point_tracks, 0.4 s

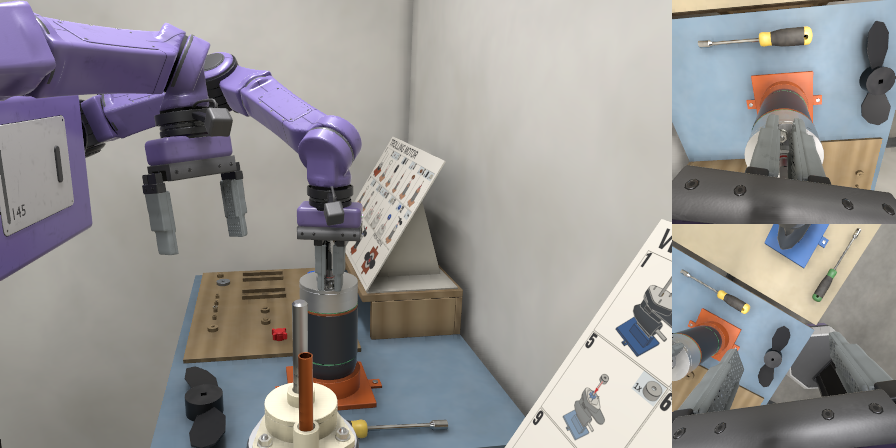R -164 14 714, 13 98 14, -66 19 -73, 94. L -9 89 899, 0 97 26, -99 -3 11, 15. Base. Camera 535, 0 -97 -26
0: (187.3, 137.5, 0.697)
1: (238.9, 225.5, 0.756)
2: (162.8, 244.4, 0.672)
10: (329.3, 205.4, 0.867)
11: (318.5, 279.6, 0.901)
12: (340.4, 280.5, 0.897)
base: (0.000, 0.000, 0.000)

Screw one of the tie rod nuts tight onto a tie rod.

0: (187.4, 137.5, 0.697)
1: (239.0, 225.5, 0.756)
2: (162.9, 244.3, 0.673)
10: (335.5, 204.8, 0.872)
11: (328.4, 282.3, 0.890)
12: (341.7, 276.1, 0.916)
